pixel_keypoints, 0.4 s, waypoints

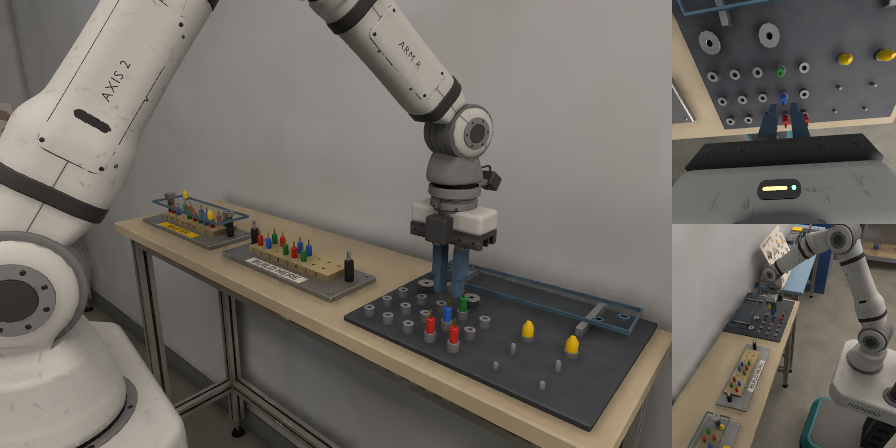R 165 90 692, 2 96 29, 71 20 -67, 18. Base. Camera 373, -1 -96 -29

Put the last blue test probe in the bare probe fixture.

R614512520599620518620632519 B500500500
